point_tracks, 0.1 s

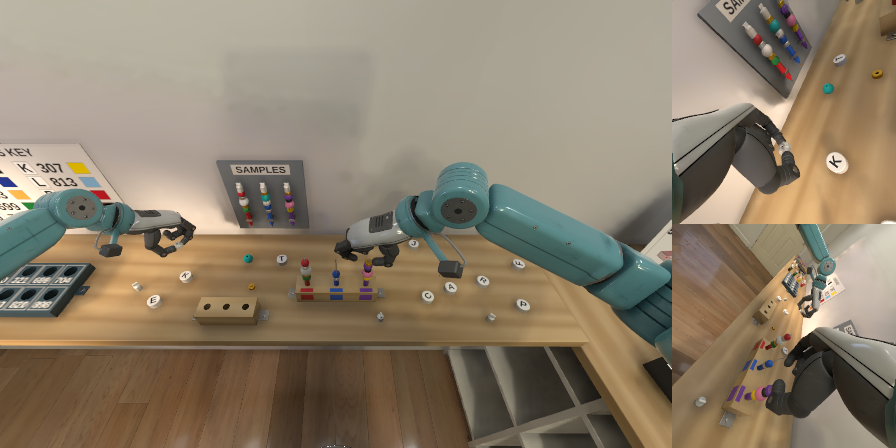R 55 72 503, -1 59 81, -98 -16 10, 14, tips 17 26 106, 17 68 108, 7 44 74. L -381 57 638, 0 70 71, -57 59 -58, 4, tips 18 -32 106, 18 -60 108, 7 -44 68. Base. Head 0 45. Camera 548, 0 -71 -71
0: (371.4, 224.2, 0.406)
1: (372.4, 262.2, 0.501)
2: (354.7, 259.2, 0.504)
3: (0.017, 0.026, 0.106)
4: (0.017, 0.068, 0.108)
5: (0.007, 0.044, 0.074)
10: (154.7, 210.2, 0.552)
11: (174.3, 249.7, 0.631)
12: (183.4, 243.3, 0.645)
13: (0.018, -0.032, 0.106)
14: (0.018, -0.060, 0.108)
15: (0.007, -0.044, 0.068)
base: (0.000, 0.000, 0.000)
head: (0.000, 0.785)

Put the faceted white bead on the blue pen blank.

0: (396.0, 228.7, 0.407)
1: (393.3, 268.0, 0.499)
2: (375.8, 262.5, 0.506)
3: (0.018, 0.027, 0.106)
10: (168.5, 207.7, 0.535)
11: (187.4, 247.7, 0.616)
12: (195.6, 243.0, 0.626)
13: (0.019, -0.036, 0.105)
14: (0.019, -0.054, 0.105)
15: (0.007, -0.044, 0.065)
